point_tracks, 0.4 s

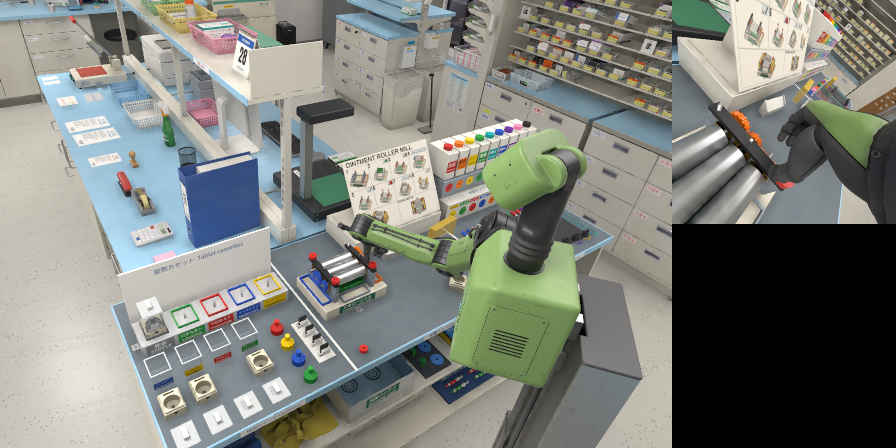R 128 115 1676, -3 81 59, 63 -45 64, 40, tips 16 17 125, 24 72 125, 6 73 125, -10 41 66. Base. Camera 1209, 5 -81 -58
0: (375.1, 228.5, 1.605)
1: (367.2, 260.7, 1.656)
2: (377.3, 252.2, 1.695)
3: (0.016, 0.017, 0.125)
4: (0.024, 0.072, 0.125)
5: (0.006, 0.073, 0.125)
6: (-0.010, 0.041, 0.066)
base: (0.000, 0.000, 0.000)

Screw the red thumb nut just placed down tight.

0: (382.0, 231.7, 1.591)
1: (375.8, 263.2, 1.648)
2: (384.7, 255.1, 1.681)
3: (0.013, 0.024, 0.124)
4: (0.024, 0.073, 0.125)
base: (0.000, 0.000, -0.001)
